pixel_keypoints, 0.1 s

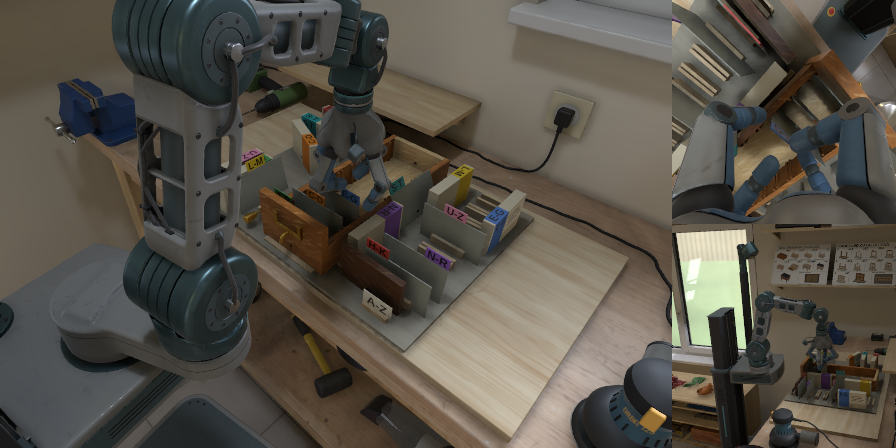R 23 -58 793, -2 76 65, -72 -46 52, 64, tips 0 -42 158, 21 0 124, 0 41 157, -21 0 124. Base. Camera 604, 2 -76 -65

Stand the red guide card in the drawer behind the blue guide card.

R515351494531460492494428496t500501500i500500501m500500499r500500501 B500500500
